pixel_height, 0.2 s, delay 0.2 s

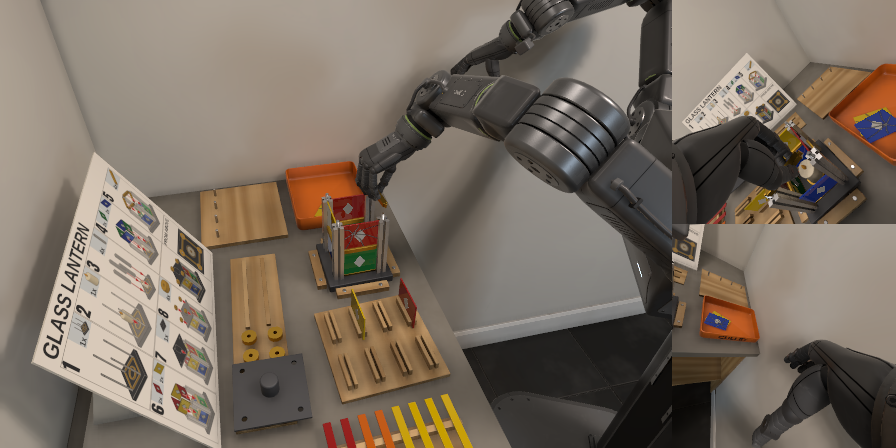R 283 445 961, 0 100 -1, -85 0 53, 81, tips 13 -10 103, 18 89 104, 3 90 105, -11 90 102, -24 88 86. L 65 524 734, -4 100 0, 99 4 16, 4, tips 14 -30 104, 17 -48 106, 4 -45 105, -10 -43 103, -23 -42 92. Base. Camera 695, -1 64 77, 100 1 0

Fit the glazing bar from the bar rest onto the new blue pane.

R474091251 L375192160507515501496t498487495i500509497m500504498r500503498l500499500 B500500500
